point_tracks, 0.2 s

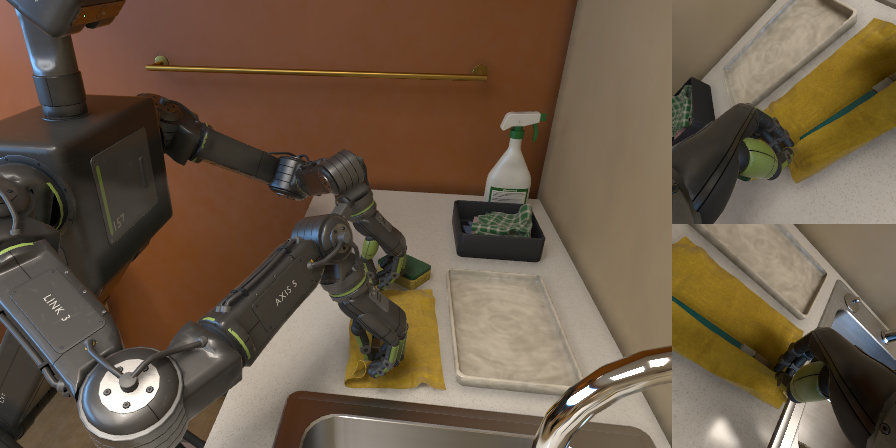R 52 203 768, -17 87 47, 98 20 0, 0, tips 16 47 121, 22 58 125, 4 55 124, -13 52 122, -28 54 109. L 77 108 953, -17 86 48, -98 -21 5, 0, tips 16 -46 121, 22 -58 125, 4 -55 124, -13 -54 122, -28 -55 109. Base. Camera 1483, 0 -89 -46
0: (386.3, 293.0, 0.712)
1: (362.5, 354.6, 0.768)
2: (375.3, 357.1, 0.768)
3: (0.016, 0.047, 0.121)
4: (0.022, 0.058, 0.125)
5: (0.004, 0.055, 0.124)
6: (-0.013, 0.052, 0.122)
7: (-0.028, 0.054, 0.109)
10: (389.1, 225.2, 0.895)
11: (370.3, 278.5, 0.953)
12: (380.6, 280.8, 0.952)
13: (0.016, -0.046, 0.121)
14: (0.022, -0.058, 0.125)
15: (0.004, -0.055, 0.124)
16: (-0.013, -0.054, 0.122)
17: (-0.028, -0.055, 0.109)
base: (0.000, 0.000, 0.000)

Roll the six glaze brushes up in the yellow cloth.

0: (384.4, 292.6, 0.713)
1: (361.9, 354.8, 0.768)
2: (376.4, 357.4, 0.768)
3: (0.015, 0.035, 0.123)
4: (0.021, 0.062, 0.124)
5: (0.004, 0.064, 0.125)
6: (-0.013, 0.060, 0.122)
7: (-0.029, 0.063, 0.110)
10: (387.1, 224.5, 0.897)
11: (369.6, 278.4, 0.954)
12: (381.8, 280.7, 0.952)
13: (0.016, -0.036, 0.122)
14: (0.021, -0.062, 0.125)
15: (0.004, -0.064, 0.125)
16: (-0.013, -0.065, 0.122)
17: (-0.030, -0.066, 0.110)
